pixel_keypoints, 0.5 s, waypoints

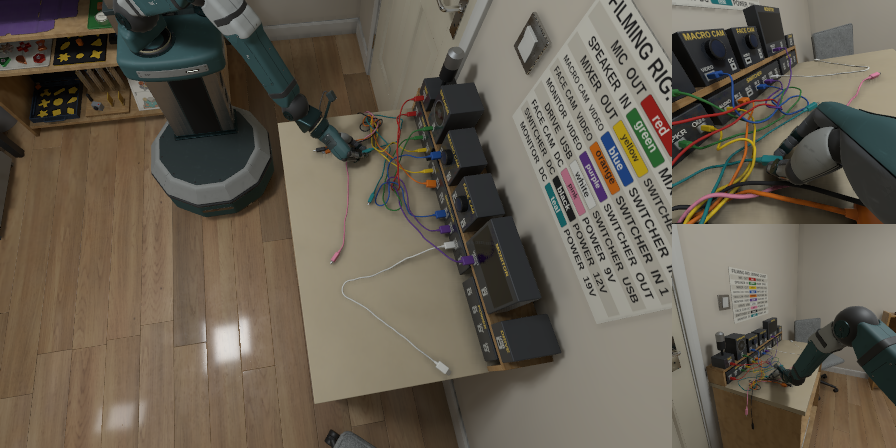R 81 -213 1150, 77 6 64, 23 90 -36, 0, tips 16 35 125, 16 56 126, 7 45 64. Base. Camera 996, 4 -38 -92

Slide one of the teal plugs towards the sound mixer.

R500383501530391499531397502t500515496i502486495m500500500
